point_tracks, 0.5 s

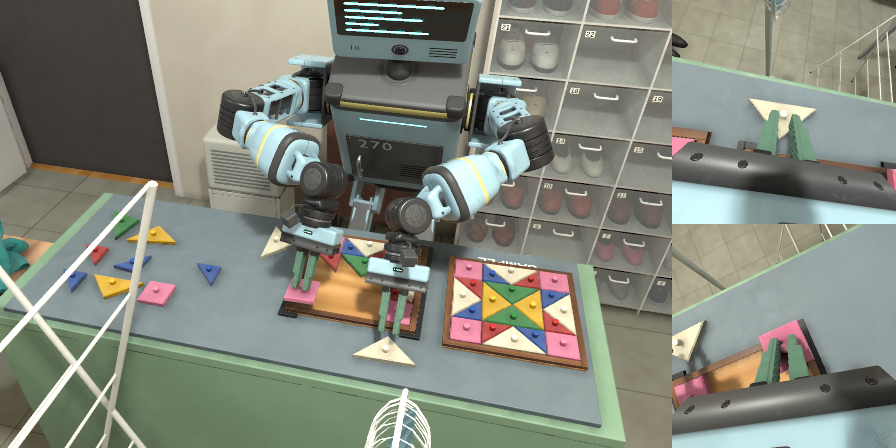R -68 116 1139, -22 96 15, -91 -26 33, 11. L 99 190 1063, -17 98 -3, -97 -16 20, 15. Base. Camera 858, 1 -80 -60
0: (313.4, 223.4, 1.120)
1: (307.9, 283.9, 1.134)
2: (293.8, 279.4, 1.144)
10: (399.2, 261.4, 1.066)
11: (378.9, 323.4, 1.066)
12: (397.8, 327.2, 1.059)
base: (0.000, 0.000, 0.000)

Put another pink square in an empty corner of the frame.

0: (320.3, 220.1, 1.135)
1: (314.0, 279.8, 1.148)
2: (301.0, 275.5, 1.158)
10: (394.1, 271.3, 1.052)
11: (376.3, 334.8, 1.054)
12: (395.5, 337.7, 1.049)
